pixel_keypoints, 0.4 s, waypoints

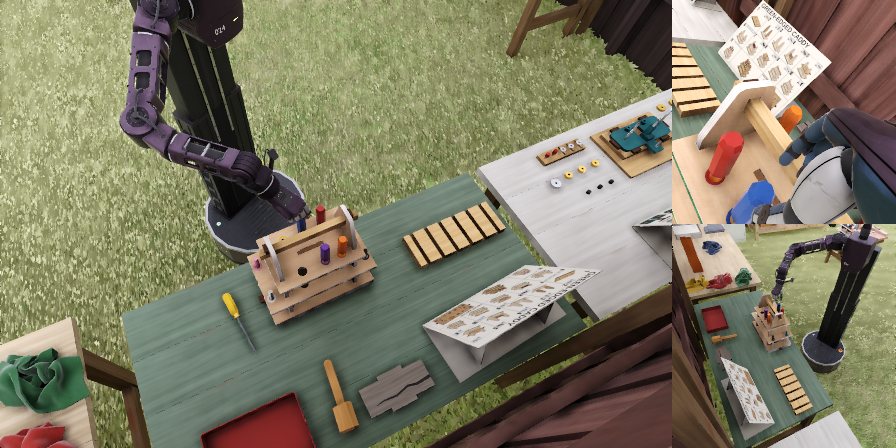R -98 -33 1123, 13 34 93, 83 48 -29, 25, tips 13 13 105, 12 65 106, 5 37 62, -8 34 55, -18 33 50. Base. Camera 1300, 1 -50 -87

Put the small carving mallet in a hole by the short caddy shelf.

R449441465454465468466475469t500500500i500500500m500500500r500500500l500500500 B500500500
